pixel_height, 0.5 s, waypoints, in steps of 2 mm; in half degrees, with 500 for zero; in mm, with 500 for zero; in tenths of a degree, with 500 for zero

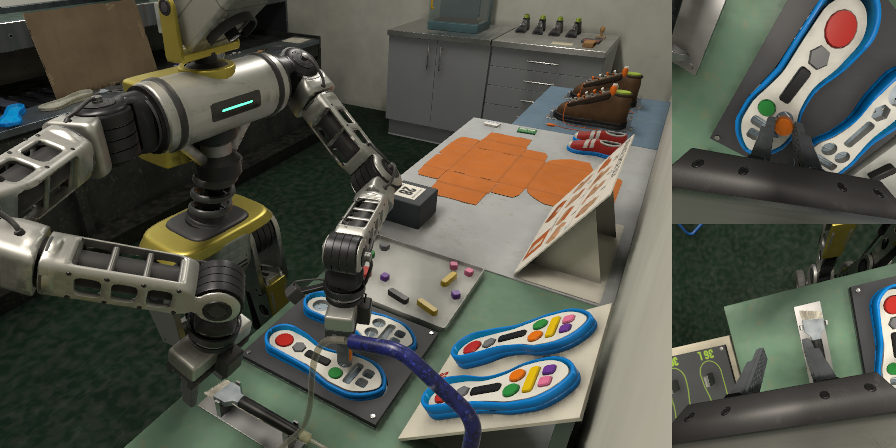R -198 586 529, -25 96 16, 55 0 84, 50. L 11 655 669, 0 100 0, 18 0 98, 24. Base. Camera 1512, 0 51 86, 100 1 0

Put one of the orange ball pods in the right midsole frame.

R204383463500500500500 L344352423500500501494 B500500500
